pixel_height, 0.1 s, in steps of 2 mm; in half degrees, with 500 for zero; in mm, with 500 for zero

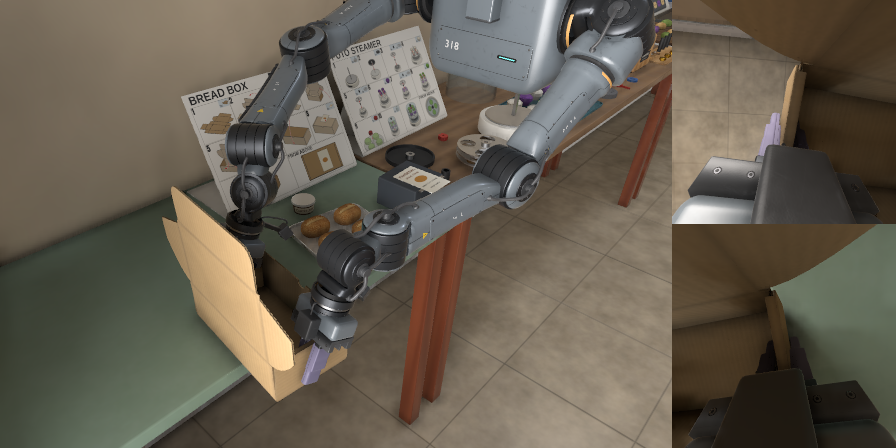R -198 691 800, -29 93 -24, -64 0 76, 19. L -38 697 612, -29 93 -23, -64 -1 77, 14. Camera 1520, 1 56 83, 100 -1 0

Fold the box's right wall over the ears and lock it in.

R225290415500500500481 L306370412499500500496
